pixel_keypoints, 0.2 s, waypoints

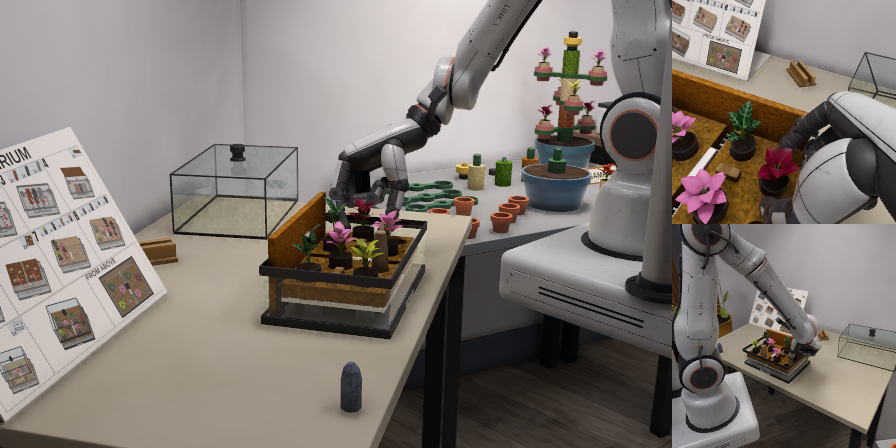R 48 0 1470, -10 99 -12, -97 -7 25, 20, tips 22 33 177, 31 97 179, 8 52 100, -13 48 93, -28 49 85. Base. Camera 526, 0 -95 -30

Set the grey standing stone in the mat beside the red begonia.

R534395500538499500517497500t500501500i499502499m500500500r500500499l501501500 B500500500
